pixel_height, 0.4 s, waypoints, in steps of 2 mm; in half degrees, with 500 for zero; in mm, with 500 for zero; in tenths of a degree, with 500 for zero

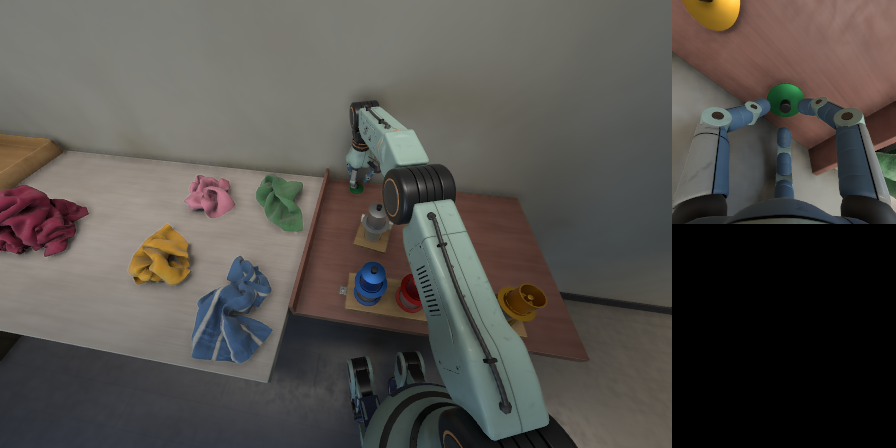R 82 577 635, 0 100 3, -100 1 -9, 37, tips 0 -27 147, 23 13 147, -23 13 147. Base. Camera 1426, 0 80 60, 100 0 0

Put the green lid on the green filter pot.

R357180424500500500497t500503500i497499500m502499500
